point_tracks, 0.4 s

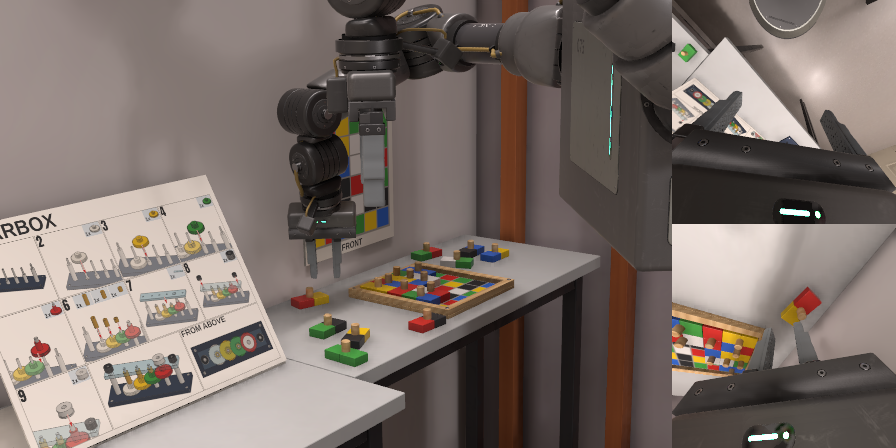R -18 78 1725, 5 87 48, -100 3 5, 28. L 38 -43 1074, 3 97 23, 0 23 -97, 110. Base. Camera 539, -3 -97 -23
0: (320.6, 206.5, 1.667)
1: (338.3, 268.3, 1.724)
2: (310.5, 268.9, 1.726)
10: (368.6, 68.2, 1.046)
11: (373.5, 194.7, 1.011)
12: (369.1, 170.9, 1.138)
base: (0.000, 0.000, 0.000)

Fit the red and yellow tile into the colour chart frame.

0: (306.4, 211.8, 1.666)
1: (322.1, 271.5, 1.730)
2: (294.3, 272.8, 1.727)
10: (369.3, 68.1, 1.047)
11: (374.2, 194.5, 1.012)
12: (369.8, 170.8, 1.138)
